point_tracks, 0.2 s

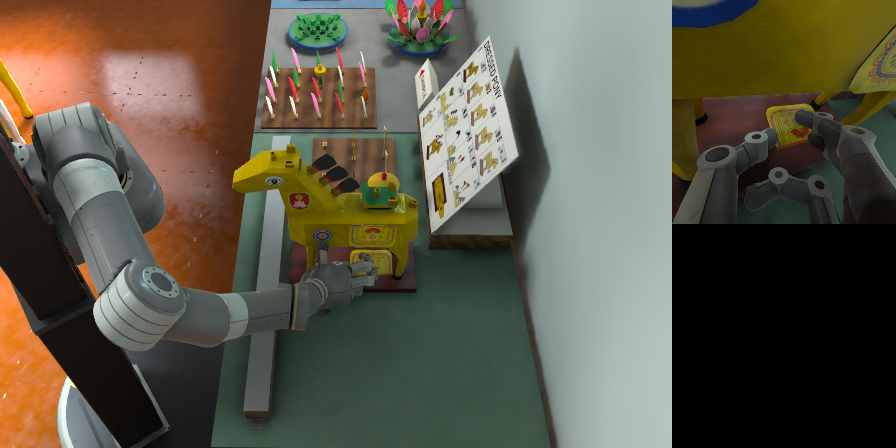R 37 105 1497, 45 -21 87, 89 12 -43, 40, tips 0 -20 176, 30 22 178, 0 43 178, -30 -25 119. Base. Camera 1266, -1 -63 -78
0: (327.1, 282.8, 1.393)
1: (339.3, 266.0, 1.510)
2: (362.3, 269.9, 1.484)
3: (0.000, -0.020, 0.176)
4: (0.030, 0.022, 0.178)
5: (0.000, 0.043, 0.178)
6: (-0.030, -0.025, 0.119)
base: (0.000, 0.000, 0.000)

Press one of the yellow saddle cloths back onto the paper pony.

0: (327.8, 283.5, 1.395)
1: (339.9, 266.7, 1.513)
2: (363.1, 270.7, 1.487)
